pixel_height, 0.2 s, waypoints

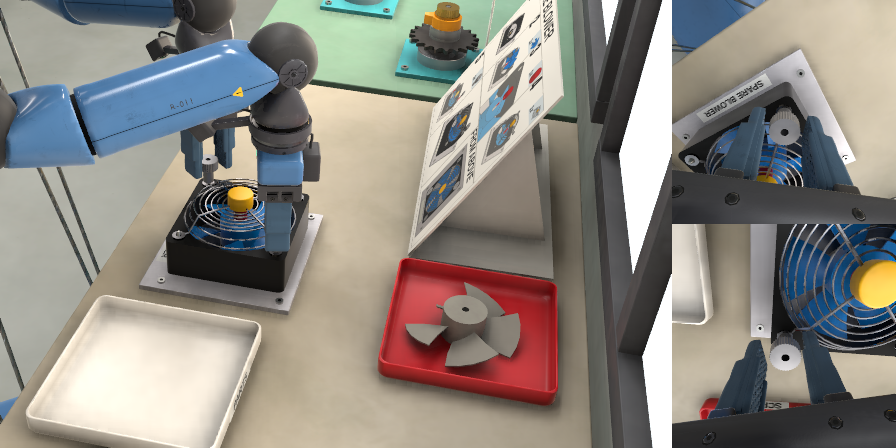R -29 652 895, 0 100 0, -8 0 100, 35. L -126 651 1038, 0 100 0, 78 0 63, 35. Base. Camera 746, 4 58 81, 100 -6 0

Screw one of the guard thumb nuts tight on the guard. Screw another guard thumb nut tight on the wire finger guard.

R276228095500442500500 L208160095500442500500 B500500500
